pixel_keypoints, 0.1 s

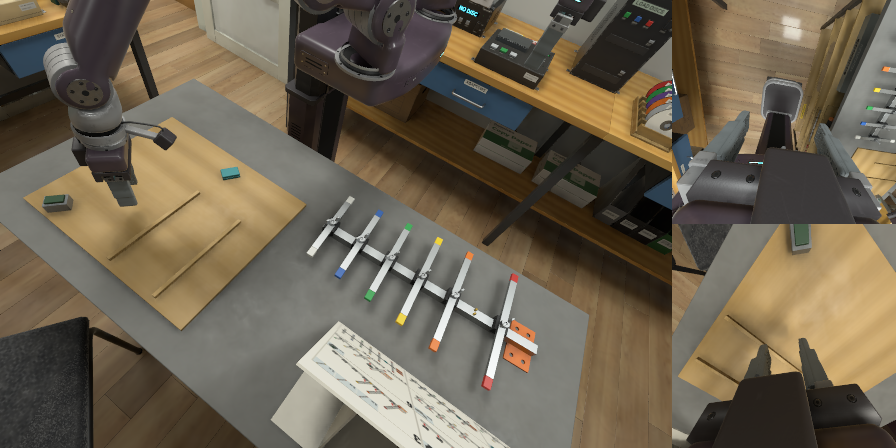R -391 -65 592, -24 58 78, -31 -81 50, 42. L 427 -360 664, -16 56 81, -55 64 -54, 94. Base. Camera 593, 16 -56 -81

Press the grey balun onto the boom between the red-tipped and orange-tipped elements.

R240366489257462482260425484 L746146500695258500706230500 B500500500
